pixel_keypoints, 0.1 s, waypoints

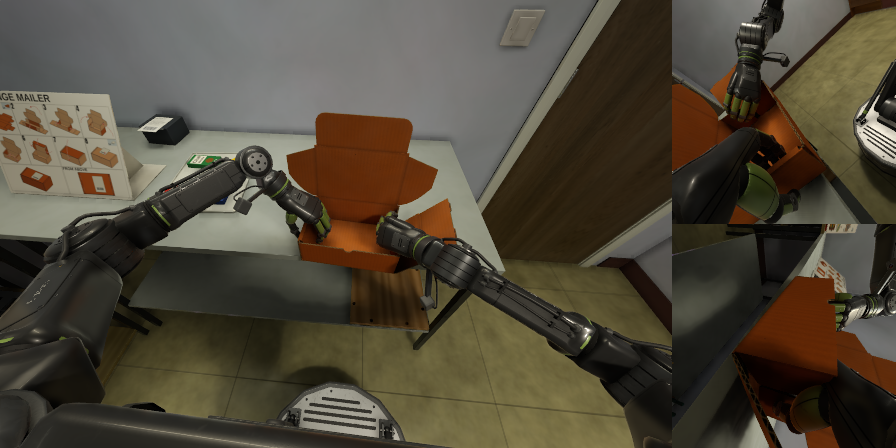R 148 17 634, 20 -27 94, -97 -19 15, 0, tips 15 39 124, 22 51 125, 4 51 125, -13 51 121, -28 47 108. L -72 31 623, 1 66 75, -97 -17 16, 38, tips 16 -23 124, 21 -76 125, 4 -75 125, -13 -73 122, -28 -75 109. Base. Head 6 49. Camera 1350, 0 -66 -75

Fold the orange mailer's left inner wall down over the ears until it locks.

R556534507558510505551508505t505530485i498484492m501492495r502493496l501500500 L467470510462516507480522512t500497500i500504500m500503500r500503500l500503500 B500500500
